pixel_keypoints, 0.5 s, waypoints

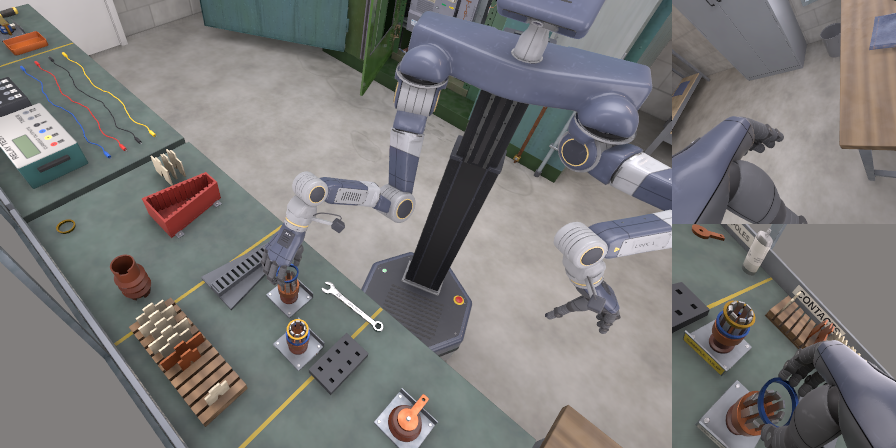R -123 125 1055, -7 63 78, -54 63 -56, 53, tips 15 13 124, 21 81 125, 4 82 125, -12 75 122, -28 77 109. L 533 215 896, -15 67 72, -97 -23 1, 96, tips 15 12 123, 21 -106 124, 4 -106 125, -13 -107 122, -28 -104 102. Base. Camera 1051, 6 -62 -78

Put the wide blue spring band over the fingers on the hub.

R458535502459560501446583507t500513499i499491499m500495499r500500500l500501500 L773598500 B500500500
